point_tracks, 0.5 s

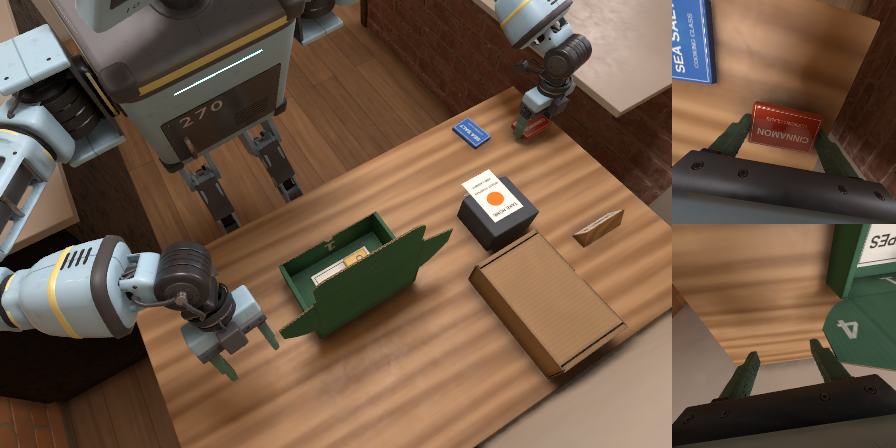R -138 217 702, 31 71 63, 80 -55 24, 70. L 495 -251 1078, 6 47 88, 85 -48 20, 84. Base. Camera 1668, -6 -47 -88
0: (215.6, 313.1, 0.627)
1: (227.4, 373.3, 0.691)
2: (273.8, 338.8, 0.713)
10: (550.0, 87.4, 0.972)
11: (547.5, 114.3, 1.088)
12: (515.9, 132.3, 1.067)
base: (0.000, 0.000, 0.000)

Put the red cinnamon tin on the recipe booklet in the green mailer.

0: (215.5, 313.0, 0.627)
1: (227.3, 373.3, 0.691)
2: (273.7, 338.8, 0.713)
10: (562.1, 63.4, 0.912)
11: (557.3, 95.0, 1.028)
12: (525.8, 112.7, 1.008)
